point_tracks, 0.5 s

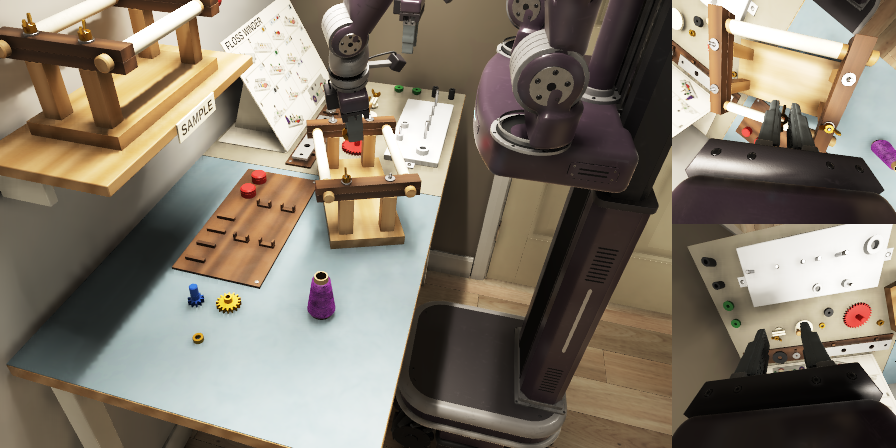R 190 -465 1382, 0 78 63, -26 60 -75, 45. L 35 -179 1021, 9 56 83, 16 81 -56, 15. Base. Camera 700, 1 -78 -63
0: (412.7, -4.6, 1.307)
1: (410.3, 39.5, 1.407)
2: (406.3, 48.3, 1.358)
10: (348.8, 81.2, 0.921)
11: (354.9, 136.3, 1.011)
12: (351.7, 123.4, 1.030)
base: (0.000, 0.000, 0.000)

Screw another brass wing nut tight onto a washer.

0: (412.6, -4.5, 1.307)
1: (410.2, 39.5, 1.407)
2: (406.2, 48.4, 1.358)
10: (375.9, 106.3, 0.885)
11: (384.2, 140.8, 0.996)
12: (374.9, 136.0, 1.001)
